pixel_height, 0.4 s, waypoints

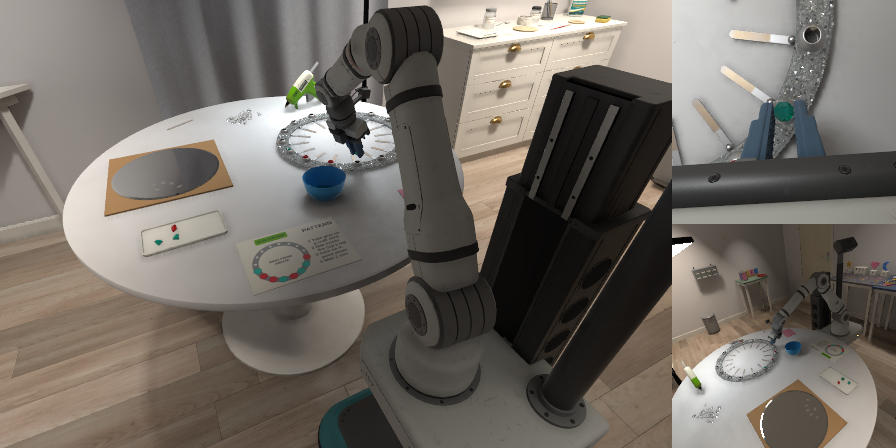R 50 499 976, 28 91 30, 72 0 -69, 17. Base. Camera 557, -1 62 79, 100 2 0

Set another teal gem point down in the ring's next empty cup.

R356155043500500500496 B500500500
